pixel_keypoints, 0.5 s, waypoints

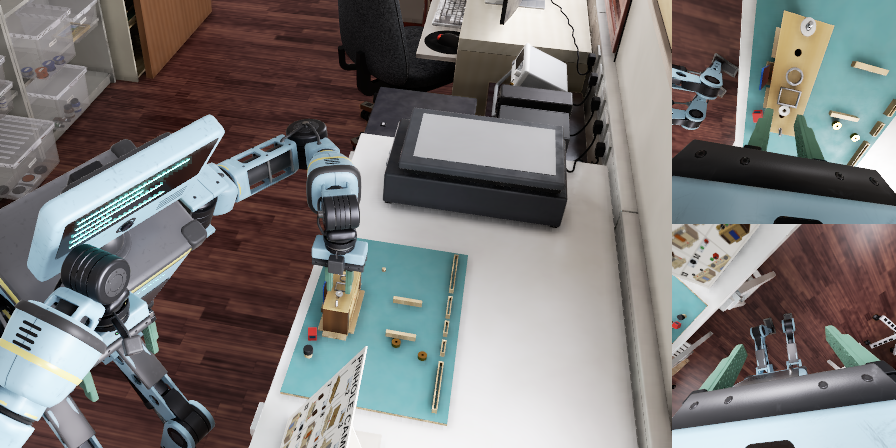R -339 229 1153, -1 76 65, -62 50 -61, 110. L 7 136 1596, -1 77 64, 98 15 -16, 30. Base. Camera 1257, 1 -76 -65

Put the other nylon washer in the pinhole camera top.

R273637500 L503539507
